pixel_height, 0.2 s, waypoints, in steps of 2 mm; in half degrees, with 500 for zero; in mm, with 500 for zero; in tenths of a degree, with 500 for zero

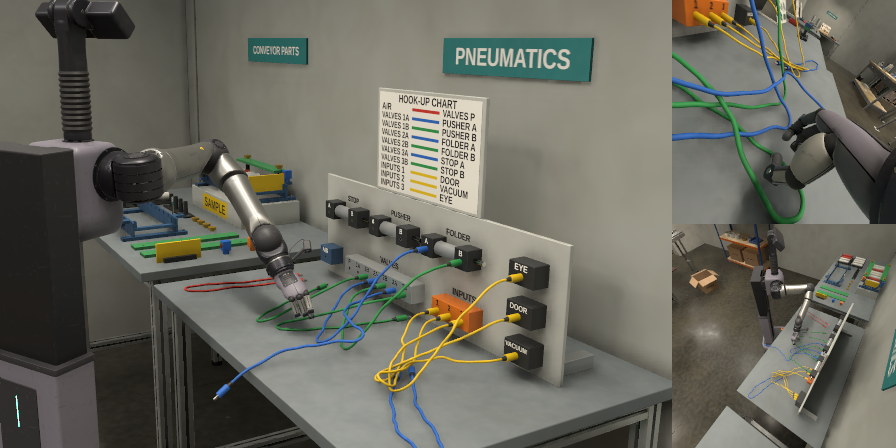R -57 606 1667, 32 94 10, 31 0 -95, 12, tips 14 22 90, 14 57 92, 5 37 62, -8 34 56. Base. Camera 1488, 0 23 97, 100 -1 0

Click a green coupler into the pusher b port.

R311326429500504500501t500499500i500500500m500500500r500500500 B500500500
